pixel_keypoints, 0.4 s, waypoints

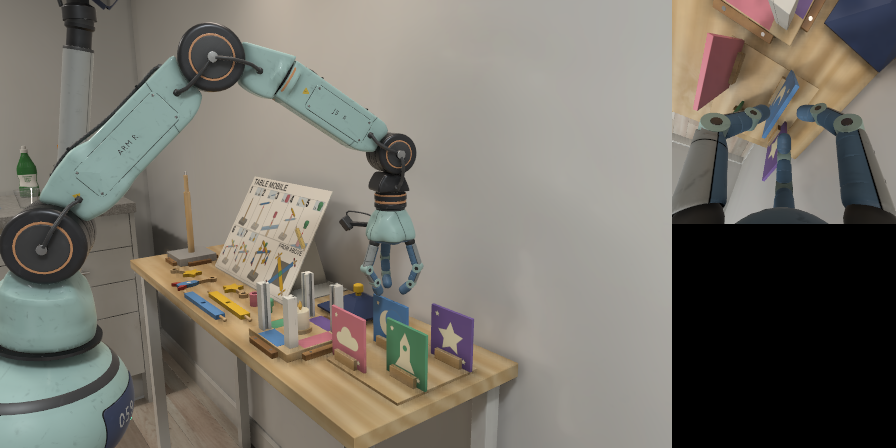R 103 117 1020, 2 98 21, 82 -13 56, 36, tips 0 -27 146, 22 13 146, -22 13 146. Base. Camera 462, -2 -98 -21

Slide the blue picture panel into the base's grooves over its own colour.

R555502496545598499564590494t500500500i499500500m501499500 B500500500
